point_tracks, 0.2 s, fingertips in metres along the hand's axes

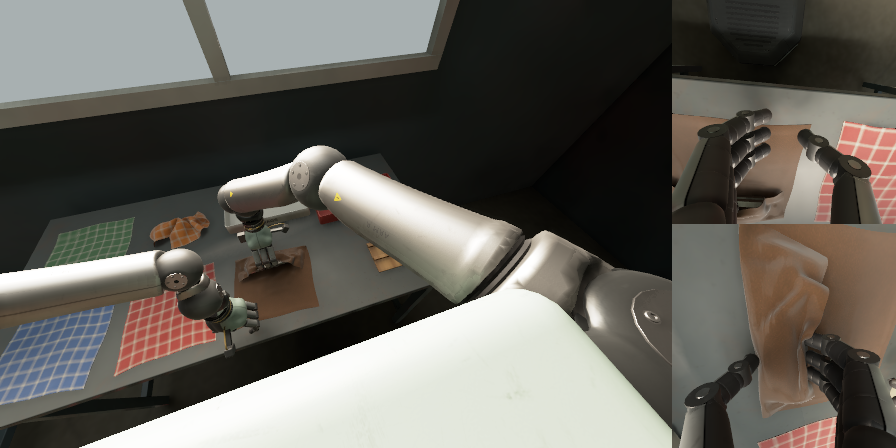R -233 115 769, 6 74 67, 30 62 -72, 51, tips 0 -38 145, 23 31 147, 0 31 147, -23 31 147. L -265 283 631, 0 58 81, -95 25 -18, 30, tips 0 25 145, 23 -23 147, 0 -23 147, -23 -22 147. Base. Head -18 54. Camera 1544, 0 -59 -81
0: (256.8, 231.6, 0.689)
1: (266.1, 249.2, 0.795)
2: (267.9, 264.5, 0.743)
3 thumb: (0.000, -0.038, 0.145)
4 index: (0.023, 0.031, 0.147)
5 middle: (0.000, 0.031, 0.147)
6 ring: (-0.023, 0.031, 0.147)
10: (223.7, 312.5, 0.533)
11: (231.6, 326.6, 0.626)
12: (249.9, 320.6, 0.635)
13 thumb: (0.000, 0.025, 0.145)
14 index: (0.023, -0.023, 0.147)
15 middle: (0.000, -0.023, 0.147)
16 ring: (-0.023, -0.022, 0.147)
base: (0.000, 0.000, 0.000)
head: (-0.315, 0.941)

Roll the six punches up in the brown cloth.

0: (257.2, 231.8, 0.691)
1: (266.6, 250.7, 0.792)
2: (268.0, 262.8, 0.751)
3 thumb: (0.000, -0.034, 0.145)
4 index: (0.023, 0.027, 0.146)
5 middle: (0.000, 0.027, 0.146)
6 ring: (-0.023, 0.026, 0.146)
10: (223.7, 312.4, 0.534)
11: (231.7, 326.4, 0.626)
12: (249.9, 320.5, 0.636)
16 ring: (-0.023, -0.023, 0.146)
